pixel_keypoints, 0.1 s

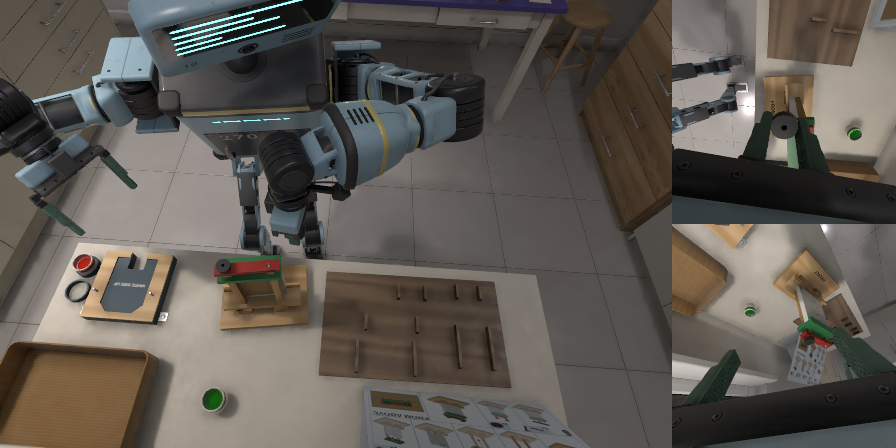R -425 -34 695, 46 69 57, 53 -72 45, 110. L -76 15 738, -1 50 86, -19 85 -49, 28. Base. Camera 973, 1 -51 -86

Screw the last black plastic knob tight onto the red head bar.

R212393500240508500296434500 L456458500458523503463497497 B500500500
